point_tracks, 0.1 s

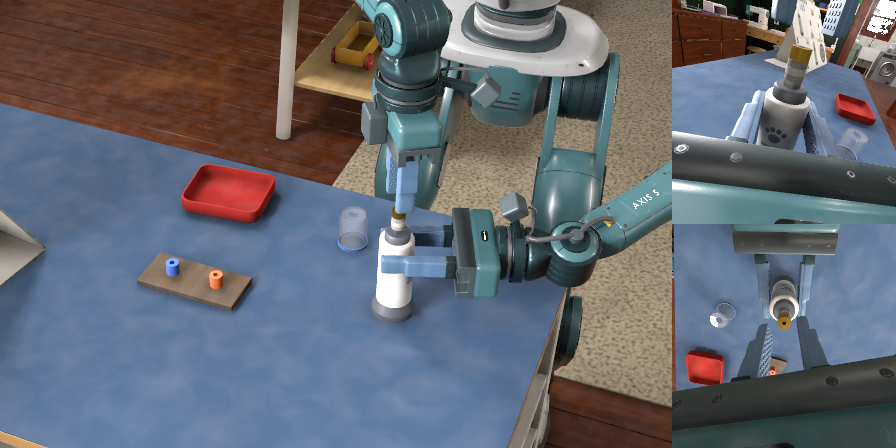R 72 -35 1250, -2 79 61, 22 60 -77, 28. L 64 31 1301, -100 -2 1, 2 -61 79, 40. Camera 913, 2 -79 -61
0: (405.9, 98.6, 1.176)
1: (393.8, 178.9, 1.268)
2: (405.5, 203.8, 1.231)
10: (493.3, 251.6, 1.300)
11: (389.4, 233.4, 1.324)
12: (390.4, 266.1, 1.277)

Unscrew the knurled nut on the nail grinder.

0: (405.3, 108.2, 1.184)
1: (393.3, 187.3, 1.275)
2: (404.9, 212.3, 1.238)
10: (493.2, 251.5, 1.300)
11: (389.5, 243.7, 1.309)
12: (389.9, 255.1, 1.292)
